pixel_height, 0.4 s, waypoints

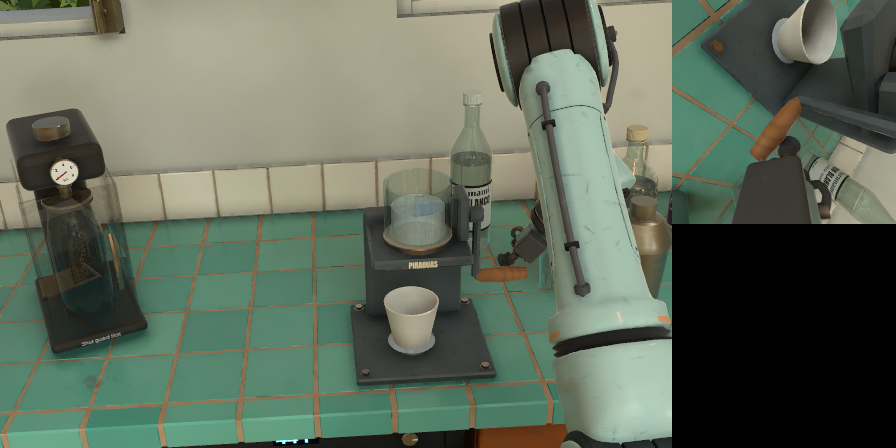R 217 624 1052, -58 79 21, -73 -61 29, 40. Camera 738, -2 46 89, 100 5 0

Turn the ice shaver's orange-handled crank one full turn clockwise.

R511251138500500500500
